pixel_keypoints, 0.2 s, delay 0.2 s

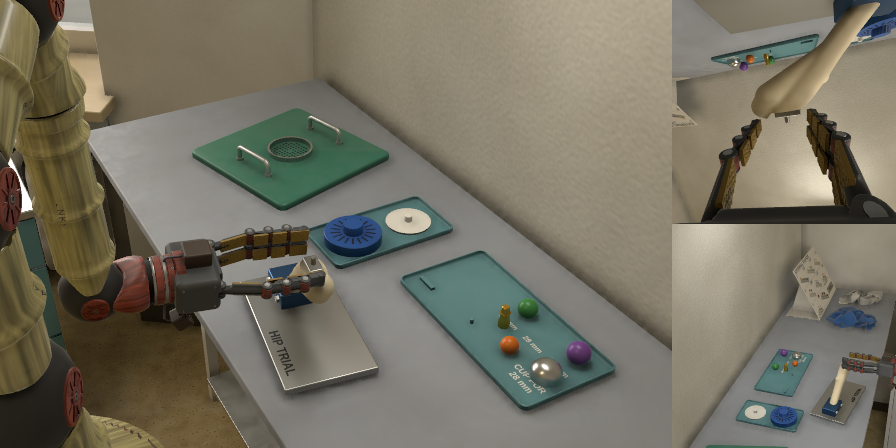R -46 49 1150, 94 -12 31, -32 -62 72, 67. Base. Camera 1759, 0 -83 -56

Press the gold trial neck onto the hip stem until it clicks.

R378554484470551503458518478
